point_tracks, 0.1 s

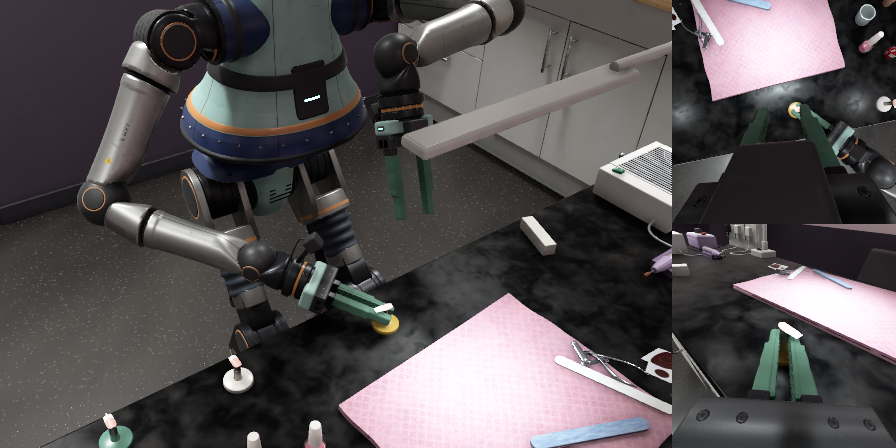R 80 149 1088, 93 37 -4, -26 57 -78, 10. L 119 -23 1004, 14 98 16, -87 20 -45, 39. Camera 793, 1 -80 -60
0: (316.4, 285.6, 1.093)
1: (385.5, 306.7, 1.100)
2: (381.7, 319.2, 1.076)
10: (403.7, 129.3, 0.985)
11: (397.2, 211.6, 0.991)
12: (429.0, 204.3, 1.018)

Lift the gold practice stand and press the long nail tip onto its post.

0: (315.8, 285.7, 1.093)
1: (386.9, 300.2, 1.113)
2: (379.0, 326.2, 1.063)
10: (403.7, 129.2, 0.985)
11: (397.2, 211.6, 0.991)
12: (429.1, 204.2, 1.018)
